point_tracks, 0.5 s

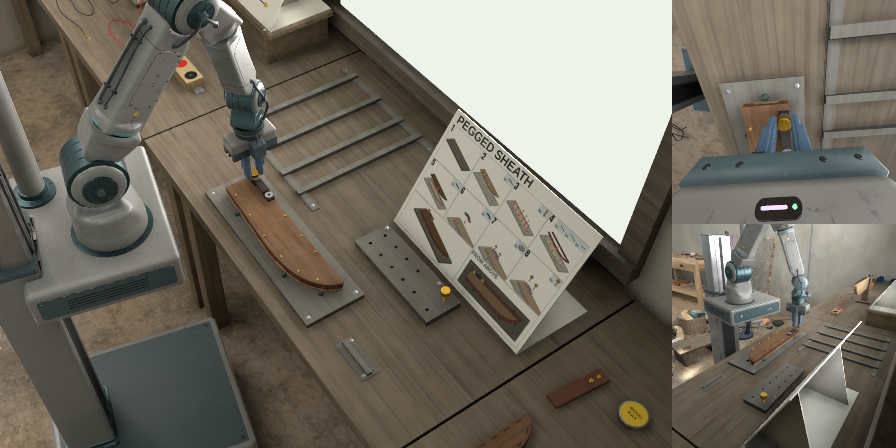R -188 -121 1870, 1 67 75, 84 -42 36, 19. Base. Camera 2190, -1 -66 -75
0: (248.2, 130.7, 1.781)
1: (245.3, 173.4, 1.863)
2: (260.3, 166.7, 1.877)
base: (0.000, 0.000, 0.000)

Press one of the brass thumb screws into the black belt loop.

0: (248.2, 131.4, 1.782)
1: (242.7, 175.2, 1.862)
2: (262.9, 166.1, 1.881)
